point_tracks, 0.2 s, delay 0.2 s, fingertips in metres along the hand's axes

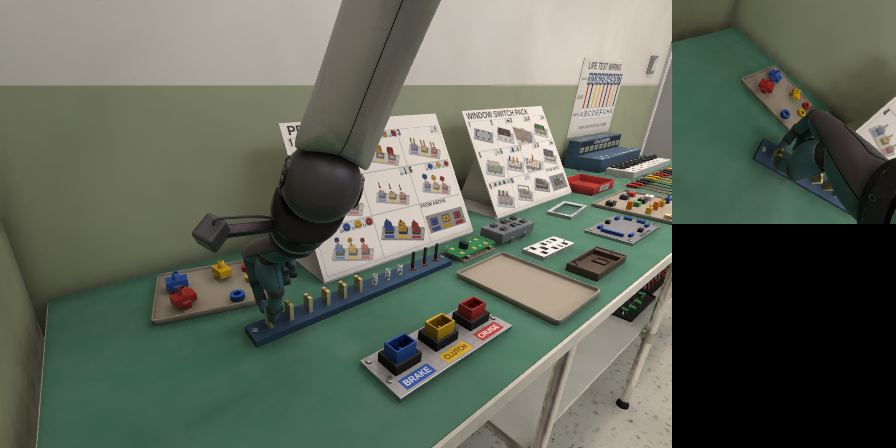R -95 118 497, -1 92 38, -58 -32 75, 4, tips 15 33 125, 16 59 125, 6 44 72, -10 40 64, -21 39 58. Base. Camera 330, 0 -93 -36
0: (261.3, 228.7, 0.451)
1: (270.7, 312.0, 0.488)
2: (263.3, 303.5, 0.506)
3 thumb: (0.015, 0.033, 0.125)
4 index: (0.016, 0.059, 0.125)
5 middle: (0.006, 0.044, 0.072)
6 ring: (-0.010, 0.040, 0.064)
7 little: (-0.021, 0.039, 0.058)
base: (0.000, 0.000, 0.000)

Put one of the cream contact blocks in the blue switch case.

0: (265.9, 204.3, 0.434)
1: (274.6, 291.8, 0.473)
2: (268.0, 285.0, 0.488)
3 thumb: (0.016, 0.049, 0.120)
4 index: (0.018, 0.045, 0.121)
5 middle: (0.006, 0.044, 0.068)
6 ring: (-0.010, 0.040, 0.060)
7 little: (-0.020, 0.041, 0.055)
